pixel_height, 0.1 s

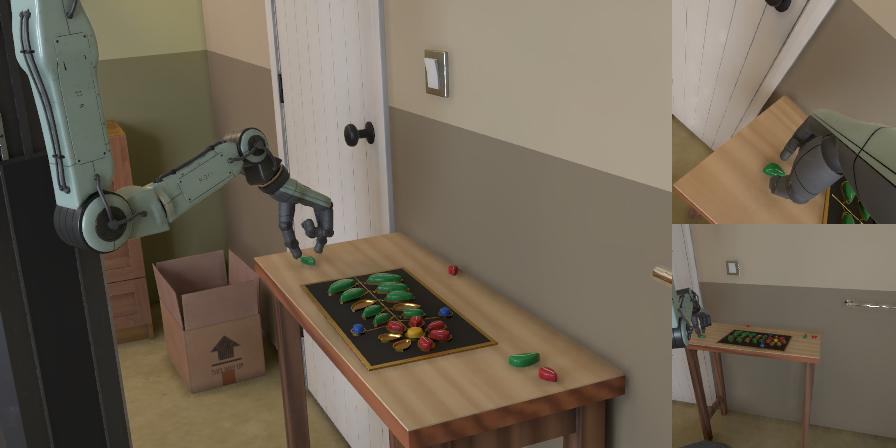R -94 541 1641, 0 100 0, 89 0 47, 15, tips 20 32 149, 20 81 150, 8 53 89, -13 49 79. Base. Camera 575, -2 29 96, 100 7 0

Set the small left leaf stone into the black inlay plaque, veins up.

R307251023500500500501t500500500i500500500m500500500r500500500 B500500500
